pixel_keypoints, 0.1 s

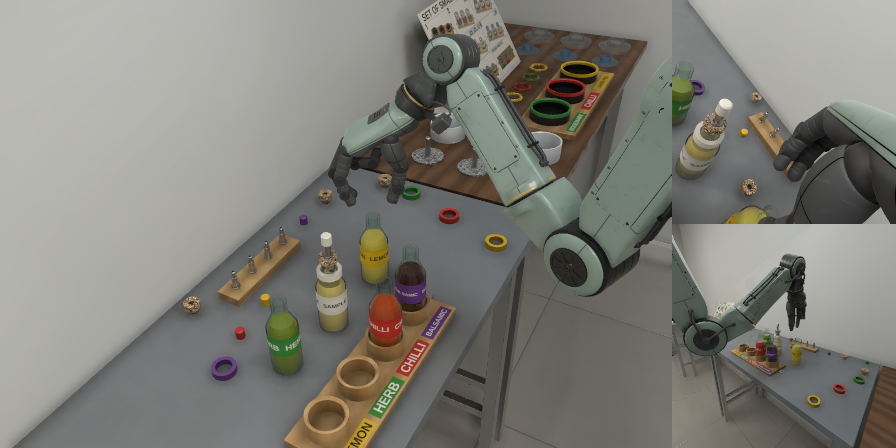R 60 -51 1085, 6 81 58, -99 -3 15, 50, tips 19 21 148, 30 91 150, 8 91 150, -13 48 80. Base. Camera 810, -6 -80 -59

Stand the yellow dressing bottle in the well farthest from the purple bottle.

R533365531557457529514455531t500500500i500500500m500499500r500500499 B500500500
